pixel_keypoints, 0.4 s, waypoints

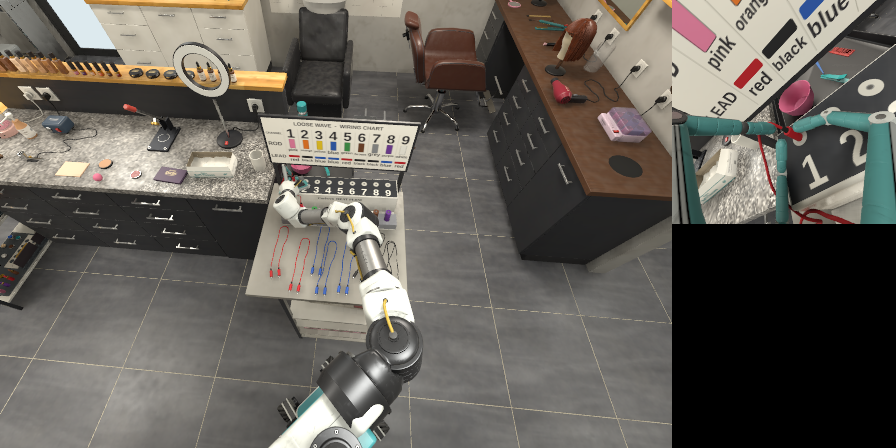R -204 -230 1355, -4 -55 83, 27 80 54, 22, tips 0 -19 167, 18 10 168, -13 4 166. Base. Head -42 57. Camera 2045, 0 -53 -85

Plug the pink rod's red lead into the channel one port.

R452446478453420477457436483t500494502i498501500m493510504 B500500500 E500500
